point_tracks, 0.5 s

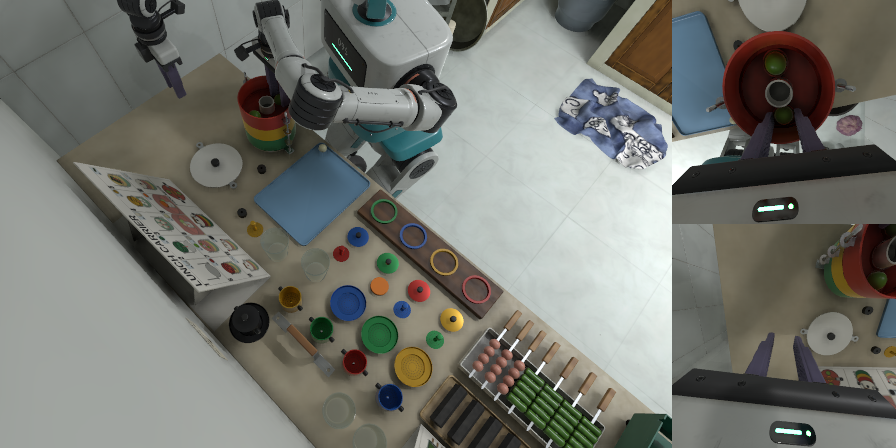R -428 -365 1097, -4 41 91, 64 71 -29, 36. L -158 -360 1156, -4 41 91, -66 -69 29, 39. Base. Camera 1045, 4 -41 -91
0: (159.2, 50.8, 0.987)
1: (169.5, 80.0, 1.105)
2: (180.6, 92.8, 1.089)
10: (274.7, 62.6, 1.047)
11: (272.3, 89.0, 1.164)
12: (285.4, 101.6, 1.148)
base: (0.000, 0.000, 0.000)

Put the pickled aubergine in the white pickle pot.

10: (275.1, 43.5, 0.984)
11: (272.9, 73.7, 1.101)
12: (285.9, 86.2, 1.085)
